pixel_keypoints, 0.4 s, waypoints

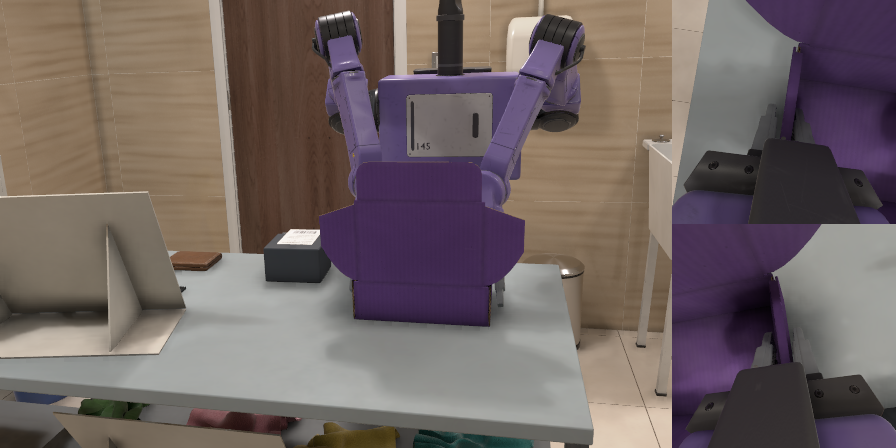R 51 116 1285, -9 94 -32, -97 -2 23, 25. L 277 135 1232, -3 95 -31, -96 6 27, 21. Base. Camera 493, -4 -96 -26

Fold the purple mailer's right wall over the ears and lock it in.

R530508499539599499512597500 L650526502642621500665619500 B500500500
